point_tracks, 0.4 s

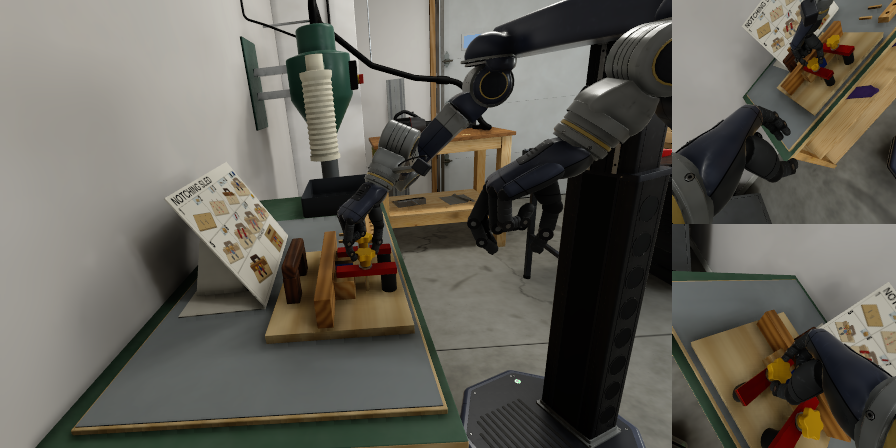R 57 57 714, 11 94 33, -89 25 -39, 20, tips 15 22 124, 15 71 125, 7 45 63, -10 42 56, -22 42 51. L 236 24 462, 10 94 33, 94 2 -35, 38, tips 15 -20 124, 24 -73 125, 7 -73 125, -10 -40 66, -21 -39 60. Base. Camera 417, -11 -94 -33
0: (357.6, 194.3, 0.674)
1: (371.2, 247.9, 0.722)
2: (354.4, 253.4, 0.706)
3: (0.015, 0.022, 0.124)
4: (0.015, 0.071, 0.125)
5: (0.007, 0.045, 0.063)
6: (-0.010, 0.042, 0.056)
7: (-0.022, 0.042, 0.051)
10: (519.3, 150.2, 0.422)
11: (537.7, 242.0, 0.452)
12: (488.9, 240.4, 0.472)
13: (0.015, -0.020, 0.124)
14: (0.024, -0.073, 0.125)
15: (0.007, -0.073, 0.125)
16: (-0.010, -0.040, 0.066)
17: (-0.021, -0.039, 0.060)
base: (0.000, 0.000, 0.000)

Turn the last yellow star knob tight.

0: (358.1, 194.9, 0.674)
1: (372.9, 251.6, 0.707)
2: (353.3, 250.8, 0.721)
3: (0.015, 0.021, 0.124)
4: (0.015, 0.072, 0.125)
6: (-0.009, 0.041, 0.057)
10: (519.6, 150.3, 0.422)
11: (538.3, 242.2, 0.452)
12: (488.9, 240.5, 0.472)
17: (-0.021, -0.039, 0.059)
